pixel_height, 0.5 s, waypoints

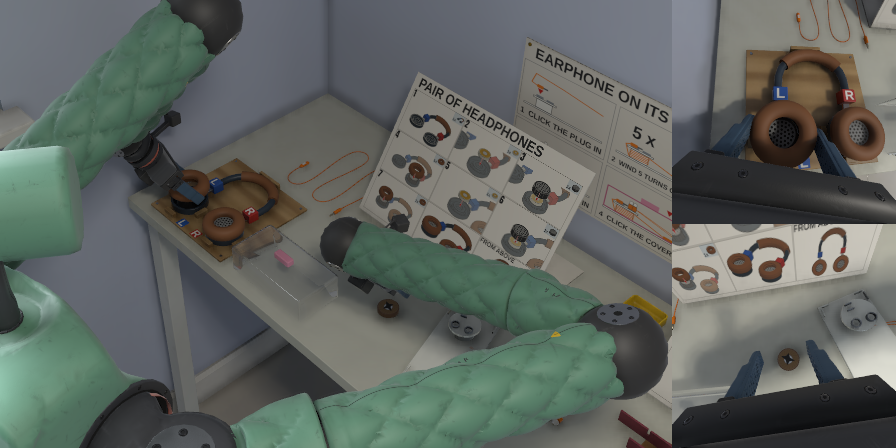R 103 1245 1243, 38 82 42, 74 0 -67, 60. L -289 1268 1537, 50 82 27, 47 0 -88, 79. Camera 1324, 0 67 75, 100 -1 0

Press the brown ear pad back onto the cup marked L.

R389280078500500500500 L187185053500500500491
